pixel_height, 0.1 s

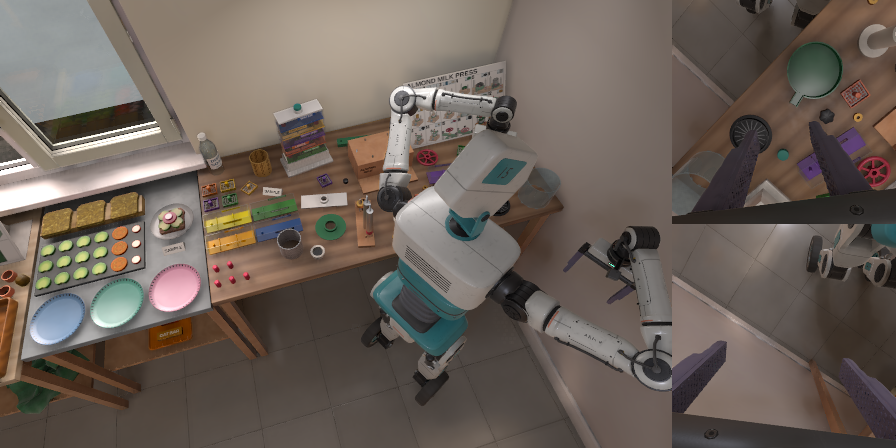R 690 1128 494, 0 100 0, -66 0 75, 128. L 452 1088 920, 0 100 -1, -93 1 36, 57. Base. Camera 1391, -5 84 54, 100 5 0

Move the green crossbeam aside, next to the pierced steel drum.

R588282262500500500500 L469160290501479501500
